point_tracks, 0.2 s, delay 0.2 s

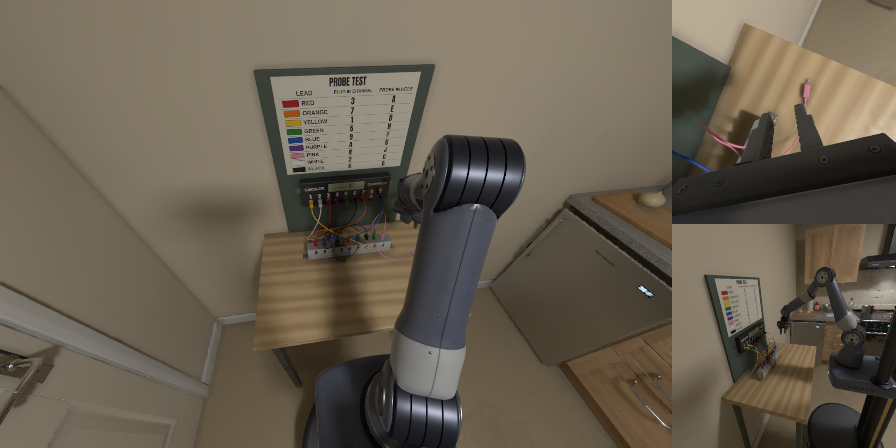R 272 -5 810, 27 43 86, 75 47 -47, 28. Base. Head -8 45. Camera 1609, 0 -71 -71
0: (410.8, 205.1, 0.707)
1: (404.3, 218.6, 0.821)
2: (416.3, 224.7, 0.799)
base: (0.000, 0.000, 0.000)
head: (-0.138, 0.786)

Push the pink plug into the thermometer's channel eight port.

0: (413.7, 224.6, 0.779)
1: (412.8, 235.6, 0.887)
2: (421.5, 243.7, 0.858)
head: (-0.137, 0.787)
